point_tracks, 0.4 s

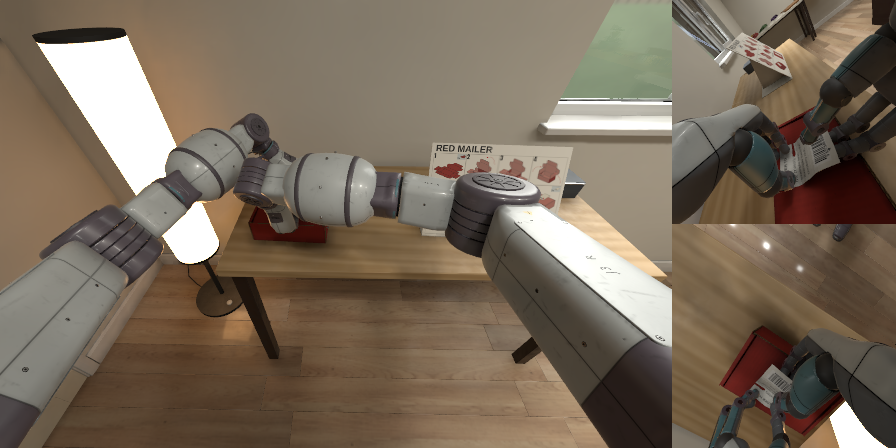R -134 -51 802, 6 -33 94, 1 94 33, 24, tips 22 37 153, 29 85 154, 6 80 154. L -128 -92 877, -2 70 72, -100 6 -8, 31, tips 21 -32 153, 30 -84 155, 5 -83 154. Base. Head 0 43. Camera 1410, 0 -73 -68
0: (281.8, 218.6, 0.688)
1: (291.2, 199.5, 0.794)
2: (292.1, 213.3, 0.809)
3: (0.022, 0.037, 0.153)
4: (0.029, 0.085, 0.154)
5: (0.006, 0.080, 0.154)
10: (293.9, 165.5, 0.791)
11: (289.7, 196.2, 0.875)
12: (304.7, 195.5, 0.879)
13: (0.021, -0.032, 0.153)
14: (0.030, -0.084, 0.155)
15: (0.005, -0.083, 0.154)
base: (0.000, 0.000, 0.000)
head: (0.000, 0.751)

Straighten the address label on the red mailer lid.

0: (281.9, 218.6, 0.690)
1: (291.3, 200.1, 0.797)
2: (292.1, 212.8, 0.810)
3: (0.022, 0.038, 0.153)
4: (0.030, 0.079, 0.154)
10: (294.1, 167.3, 0.797)
11: (289.4, 197.6, 0.880)
12: (304.8, 196.9, 0.885)
14: (0.030, -0.087, 0.156)
head: (0.001, 0.752)
